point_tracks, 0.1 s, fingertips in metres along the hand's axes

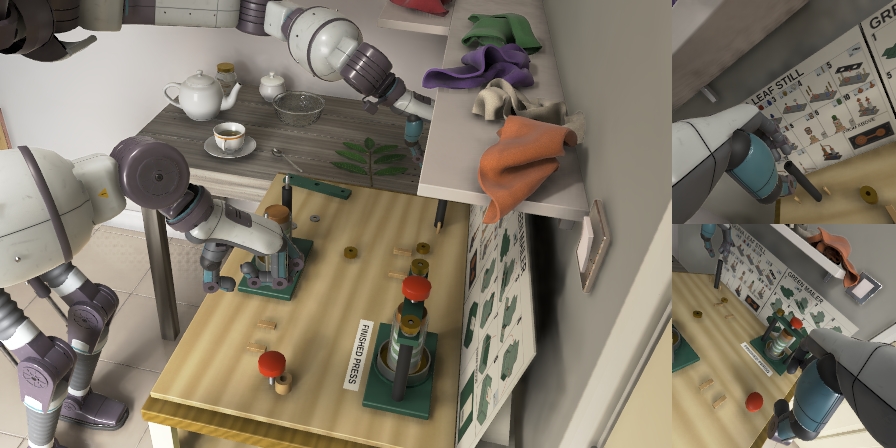R -123 97 899, -3 81 59, 99 -5 13, 29, tips 24 24 134, 25 92 135, 8 54 93. L 218 -139 1324, 20 80 57, -98 14 15, 33, tips 22 -32 153, 34 -85 154, 9 -85 154. Base. Camera 841, 6 -81 -58
0: (247.6, 223.1, 0.829)
1: (235.1, 289.9, 0.896)
2: (268.3, 287.8, 0.902)
3 thumb: (0.024, 0.024, 0.134)
4 index: (0.025, 0.092, 0.135)
5 middle: (0.008, 0.054, 0.093)
10: (429.2, 108.9, 1.255)
11: (423.4, 160.7, 1.328)
12: (447.8, 156.9, 1.320)
13 thumb: (0.022, -0.032, 0.153)
14 index: (0.034, -0.085, 0.154)
15 middle: (0.009, -0.085, 0.154)
base: (0.000, 0.000, 0.000)

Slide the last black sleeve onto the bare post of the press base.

0: (247.7, 223.0, 0.828)
1: (235.2, 289.7, 0.896)
2: (268.4, 287.6, 0.902)
10: (439.5, 111.5, 1.266)
11: (434.2, 162.9, 1.338)
12: (458.4, 158.7, 1.329)
13 thumb: (0.022, -0.031, 0.153)
15 middle: (0.009, -0.085, 0.155)
